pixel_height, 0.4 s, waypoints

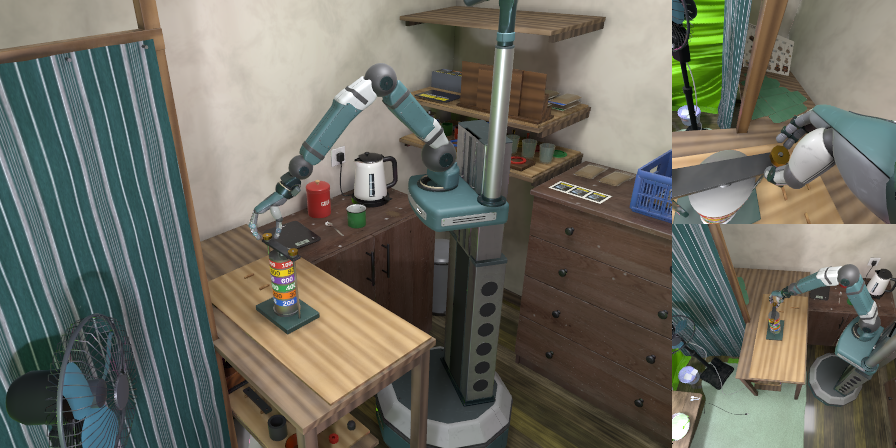R -257 838 1548, -1 96 -28, -100 0 4, 39, tips 15 20 124, 23 74 125, 6 74 126. Base. Camera 1116, -2 46 89, 100 5 0

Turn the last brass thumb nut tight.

R266234278522474502499t500499500i500501500m500500500 B500500500
